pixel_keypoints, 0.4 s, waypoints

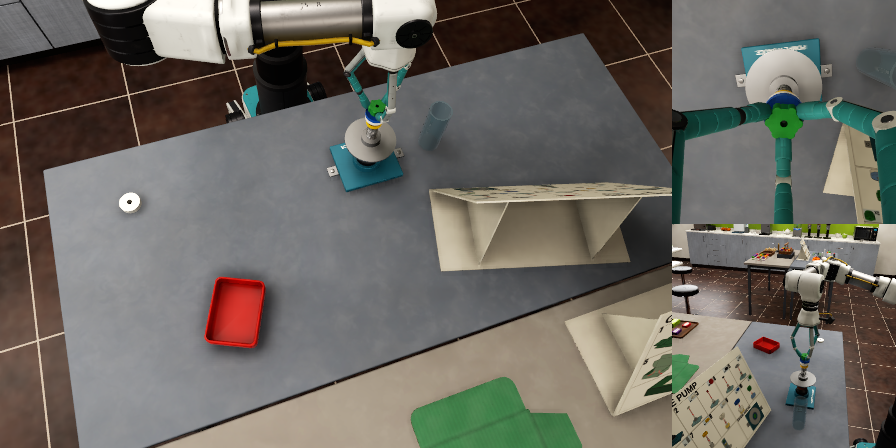R 79 -223 907, -4 37 93, 95 30 -8, 24, tips 0 -19 199, 16 9 199, -16 9 199. Base. Camera 1791, 4 -37 -93

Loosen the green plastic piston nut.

R549260500530313504550336496t500496500i504502500m497501500 B500500500
